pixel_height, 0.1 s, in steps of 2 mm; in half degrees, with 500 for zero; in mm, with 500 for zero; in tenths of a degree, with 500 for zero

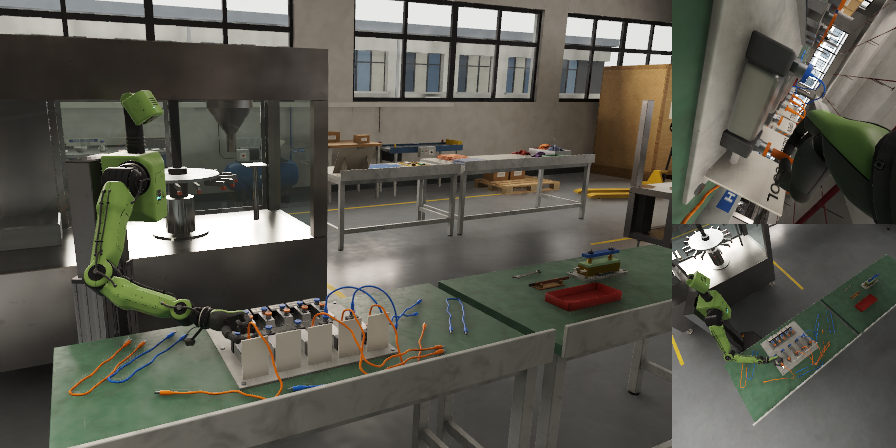R -231 681 1381, 65 18 -74, 75 0 66, 0, tips 18 38 105, 19 57 107, 7 45 63, -10 43 56. Base. Camera 1629, 0 24 97, 100 -1 0

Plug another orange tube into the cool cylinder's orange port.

R248342469501501501500t505527480i506474479m500500500r500500500 B500500500
